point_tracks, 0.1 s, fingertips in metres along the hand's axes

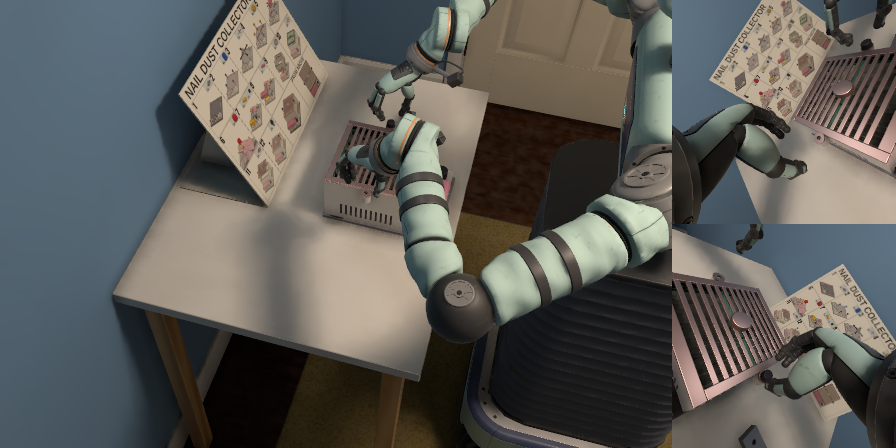R 109 -219 1475, -1 62 78, -99 12 -10, 27, tips 13 19 104, 20 59 105, 5 59 105. L 49 -71 1329, -1 62 79, 78 49 -38, 45, tips 13 -11 105, 20 -68 106, 6 -68 105. Base. Camera 1166, 1 -62 -78
0: (394.8, 63.3, 1.381)
1: (402.4, 110.4, 1.477)
2: (378.7, 112.9, 1.472)
3 thumb: (0.013, 0.019, 0.104)
4 index: (0.020, 0.059, 0.105)
5 middle: (0.005, 0.059, 0.105)
10: (365.3, 134.8, 1.235)
11: (377.1, 191.8, 1.317)
12: (348.0, 174.5, 1.341)
13 thumb: (0.013, -0.011, 0.105)
14 index: (0.020, -0.068, 0.106)
15 middle: (0.006, -0.068, 0.105)
base: (0.000, 0.000, 0.000)

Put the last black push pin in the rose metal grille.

0: (396.5, 61.2, 1.389)
1: (404.1, 108.2, 1.485)
2: (380.2, 110.7, 1.480)
5 middle: (0.005, 0.060, 0.106)
10: (363.9, 139.1, 1.228)
11: (376.2, 196.0, 1.310)
12: (346.4, 178.8, 1.334)
13 thumb: (0.013, -0.010, 0.105)
